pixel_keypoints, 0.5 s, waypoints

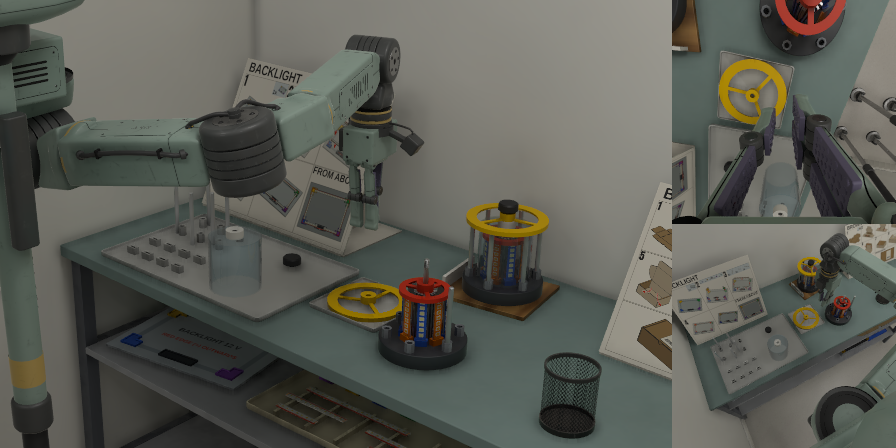R 51 -15 1746, -1 93 36, -49 31 -81, 16. Camera 827, 2 -93 -37

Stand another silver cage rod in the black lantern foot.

R447337581450434580445445577
